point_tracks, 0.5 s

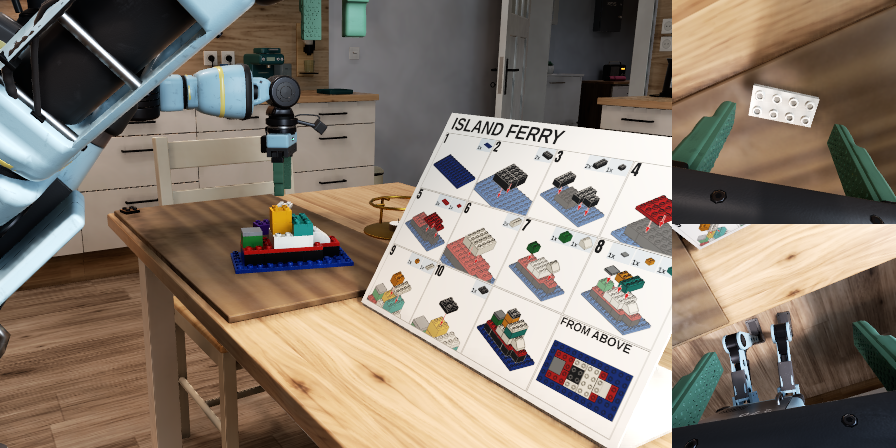R -5 -193 638, 0 97 25, 35 23 -91, 110. L -118 -83 1455, 0 97 23, -11 23 -97, 78. Base. Camera 341, 0 -97 -25
0: (329.9, -109.6, 0.608)
1: (308.8, 27.7, 0.697)
2: (355.0, 22.0, 0.579)
10: (280.9, 131.7, 1.427)
11: (277.7, 189.9, 1.408)
12: (285.9, 182.1, 1.503)
base: (0.000, 0.000, 0.000)

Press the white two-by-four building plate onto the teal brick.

0: (330.5, -109.1, 0.608)
1: (309.2, 28.0, 0.697)
2: (355.4, 22.5, 0.579)
10: (281.3, 135.9, 1.429)
11: (278.2, 194.1, 1.410)
12: (286.4, 185.9, 1.505)
